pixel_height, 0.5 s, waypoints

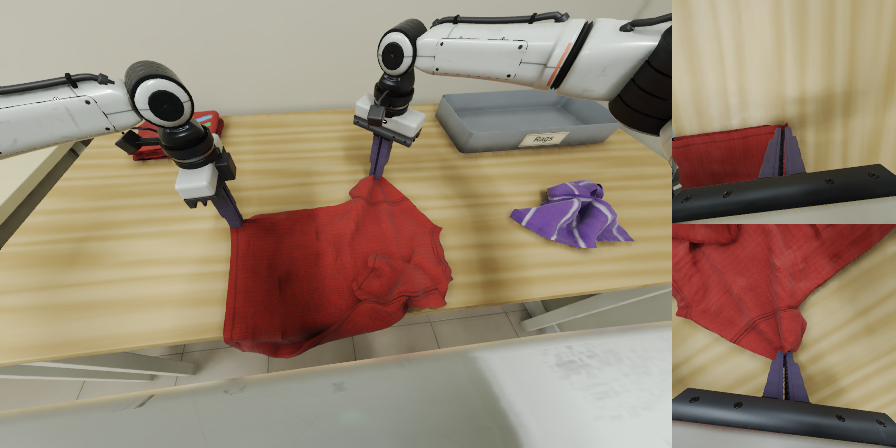R 100 387 435, -1 100 5, -81 -3 58, 4. L -218 396 295, 0 100 0, -19 0 98, 4. Base. Head -7 54. Camera 429, 0 81 58, 100 0 0

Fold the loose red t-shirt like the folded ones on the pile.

R377164035505517501502 L232207031501501500502 B500500500 E501500
